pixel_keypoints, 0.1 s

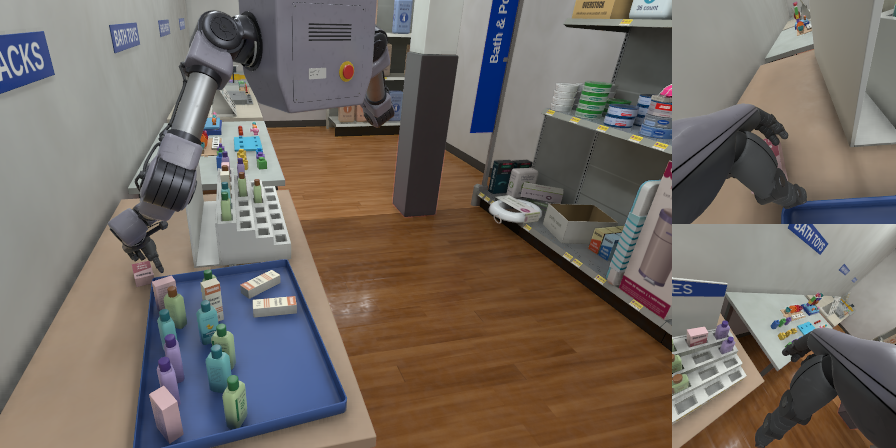R -146 -473 1567, -3 90 44, -62 -36 70, 96, tips 15 -12 123, 26 105 124, 5 106 125, -16 106 122, -40 102 103. L -545 115 1268, 21 79 58, 58 37 -72, 71, tips 15 -4 125, 24 -89 125, 5 -89 126, -11 -40 66, -27 -38 59. Base. Camera 742, 3 -90 -44

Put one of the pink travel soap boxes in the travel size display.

R460260500 L302511495326563506314548492t500499500i500500500m500501500r500500499l500500500 B500500500
